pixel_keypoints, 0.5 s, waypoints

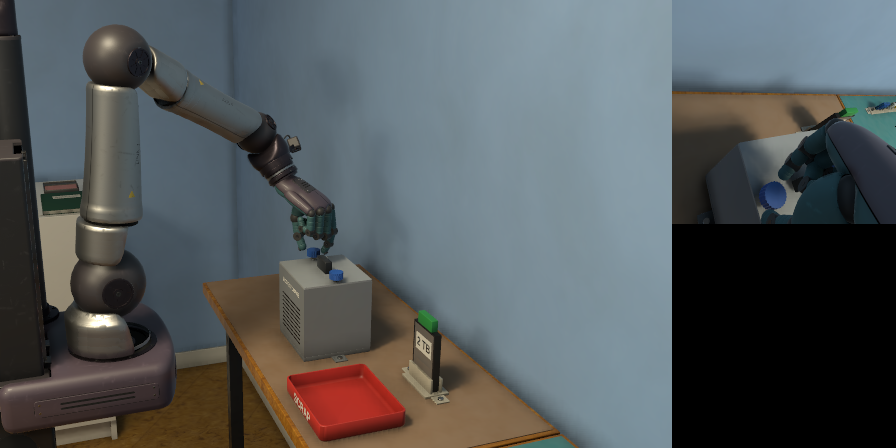R -42 40 1523, -2 95 30, 91 14 -39, 18, tips 14 24 125, 15 70 125, 7 44 74, -10 40 66, -22 39 60. Camera 1493, 1 -96 -29

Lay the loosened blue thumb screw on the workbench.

R477442502478530506476538496t501503500i500498500m499500499r500500500l500500500
